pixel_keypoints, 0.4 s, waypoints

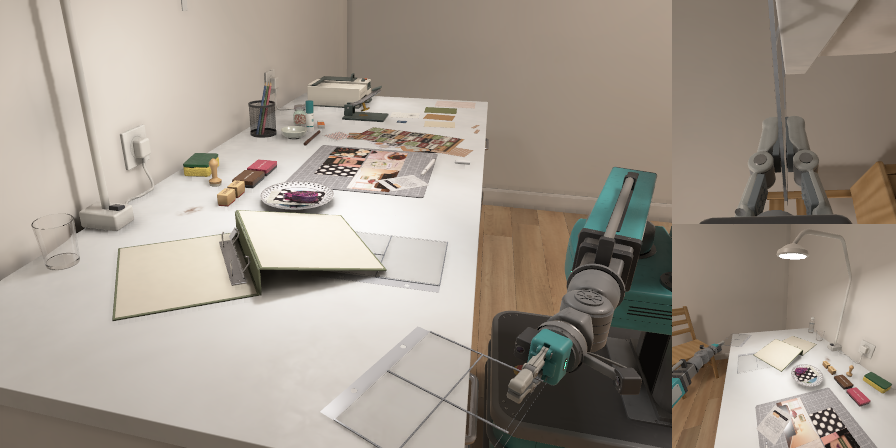R 218 197 641, -70 30 -65, 0 91 42, 1. Camera 1200, 0 -91 -42

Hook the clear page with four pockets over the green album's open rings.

R736581439694631432691649430
